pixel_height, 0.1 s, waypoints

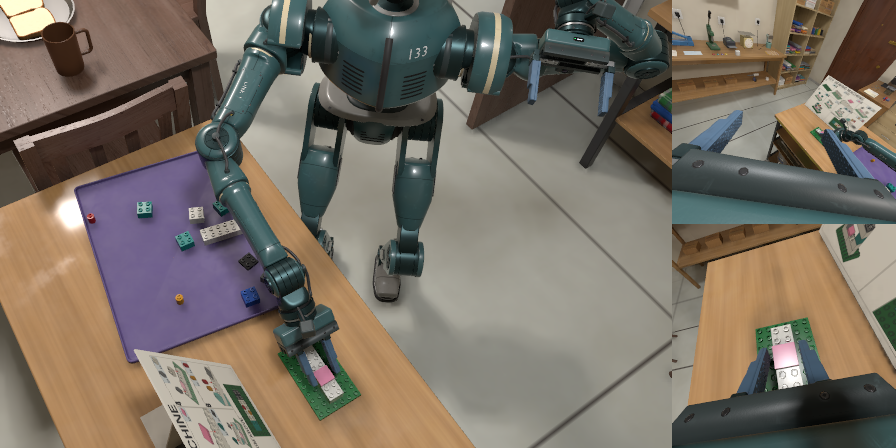R 48 1223 492, 38 71 -59, -84 0 -55, 41. L 444 799 818, -16 36 -92, -99 -2 16, 110. Base. Camera 1264, 5 82 57, 100 -6 0

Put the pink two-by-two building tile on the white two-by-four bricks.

R323370052501500501500 L567102465 B500500500
